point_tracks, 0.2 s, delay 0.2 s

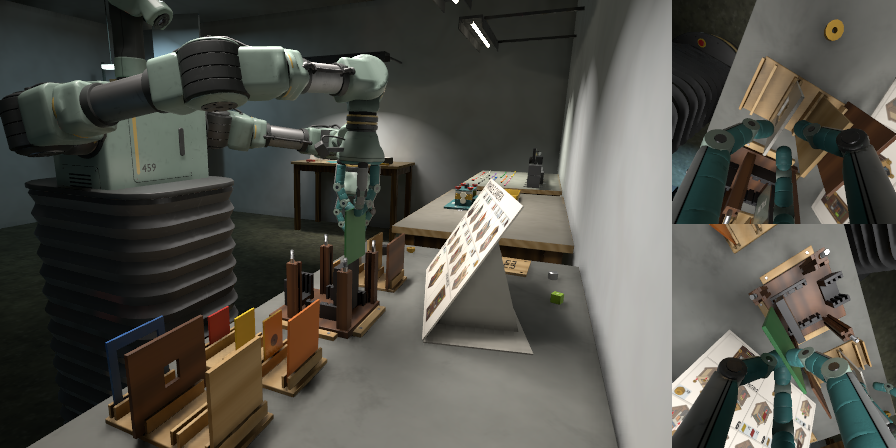R 42 -30 836, -4 97 23, -9 -23 97, 0, tips 0 -7 146, 9 5 147, -6 1 145. L 50 12 1103, -1 98 21, 83 -11 55, 25, tips 0 21 146, 18 -11 147, -18 -10 147. Base. Camera 387, 1 -98 -22
0: (359.8, 145.7, 0.809)
1: (357.1, 208.7, 0.827)
2: (355.7, 206.7, 0.846)
3: (0.000, -0.007, 0.146)
4: (0.009, 0.005, 0.147)
5: (-0.006, 0.001, 0.145)
10: (355.1, 181.5, 1.077)
11: (361.1, 226.7, 1.116)
12: (347.0, 228.8, 1.091)
13: (0.000, 0.021, 0.146)
14: (0.018, -0.011, 0.147)
15: (-0.018, -0.010, 0.147)
base: (0.000, 0.000, 0.000)

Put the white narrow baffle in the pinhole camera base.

0: (358.5, 180.1, 0.823)
1: (357.0, 242.7, 0.832)
2: (354.0, 237.2, 0.870)
3: (0.000, 0.012, 0.133)
4: (-0.018, -0.011, 0.125)
5: (0.018, -0.010, 0.127)
10: (354.7, 188.8, 1.083)
11: (359.2, 233.8, 1.118)
12: (348.4, 235.5, 1.099)
13: (0.000, 0.015, 0.146)
14: (0.014, -0.008, 0.147)
15: (-0.012, -0.007, 0.147)
